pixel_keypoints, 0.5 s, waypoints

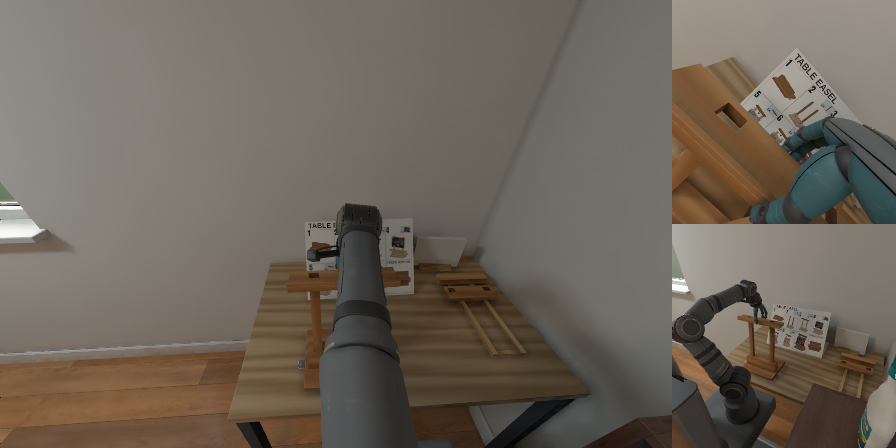R 17 128 538, 0 91 41, -6 -41 91, 53, tips 11 6 104, 18 71 105, 3 72 105. Base. Camera 714, 0 -85 -53

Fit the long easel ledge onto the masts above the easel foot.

R507519510507597522505573497t501522497i499486499m500492499 B500500500
